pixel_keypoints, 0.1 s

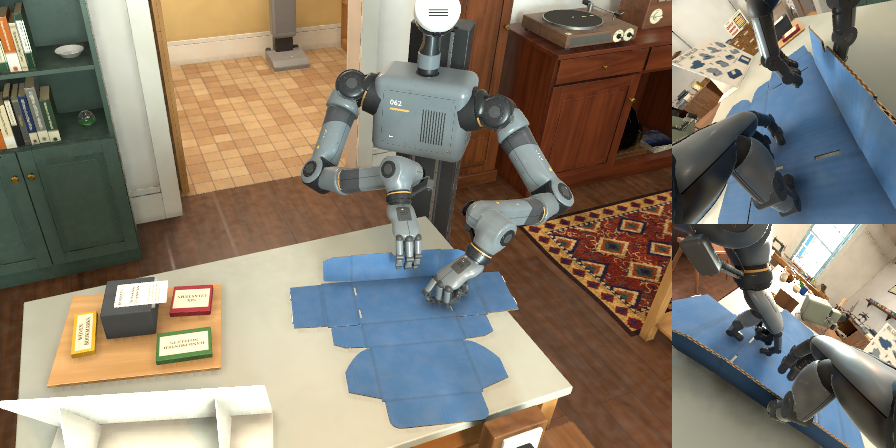R 182 85 1538, 0 87 49, 13 48 -87, 40, tips 17 18 124, 26 75 124, 6 75 125, -15 75 121. L 272 190 1509, -1 82 57, 89 -25 38, 27, tips 17 -17 107, 27 -76 109, 6 -44 75, -13 -40 67. Base. Camera 1829, 1 -81 -58

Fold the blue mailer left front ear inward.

R575488493571548486576561489t500500500i500500500m500500500r500501500 L613563505617615506599625505t498500501i500494503m500500500r500500500 B500500500
